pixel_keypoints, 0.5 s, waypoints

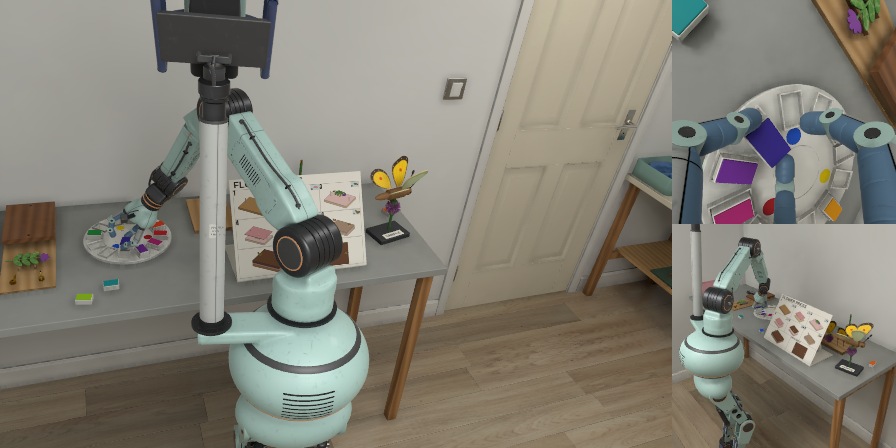R -629 41 1720, -67 66 35, -46 -74 50, 41, tips 0 -30 147, 21 12 144, -27 17 146. Base. Camera 1113, 12 -84 -54

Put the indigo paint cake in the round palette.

R308484512287533512282516507t500505498i500500500m505494498 B500500500
